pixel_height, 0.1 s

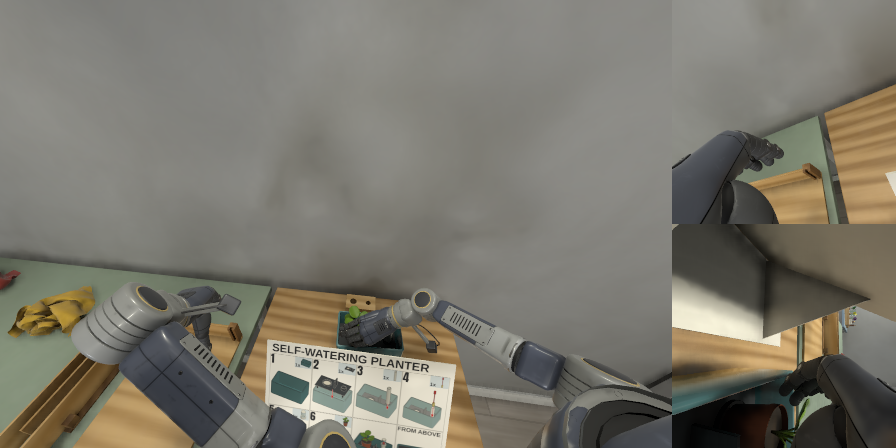R 76 702 399, -35 79 51, -81 2 -59, 62, tips 17 7 125, 21 86 125, 3 84 126, -13 106 122, -28 104 102. L -254 466 273, 0 100 0, 21 0 -98, 96, tips 15 12 123, 21 -106 124, 4 -106 125, -13 -107 122, -28 -104 102. Base. Camera 816, 0 60 80, 100 0 0

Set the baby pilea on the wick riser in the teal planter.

R364331134500500500503t499497500i500500500m500501500r500500500l500500500 L211326350 B500500500
